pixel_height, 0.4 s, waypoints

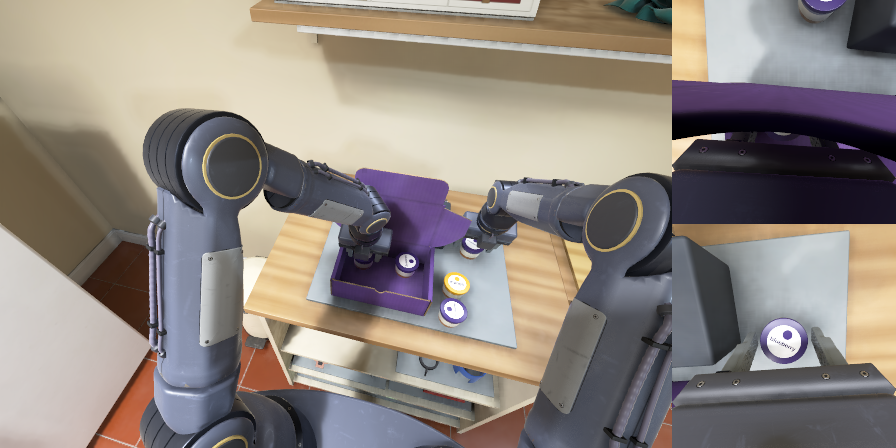R 351 618 470, 6 97 25, 97 0 -24, 70. L 70 613 436, 6 97 25, 97 0 -25, 56. Base. Camera 662, 0 75 66, 100 0 0

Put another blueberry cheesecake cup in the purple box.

R472244044500500500483 L364254048500500500515 B500500500
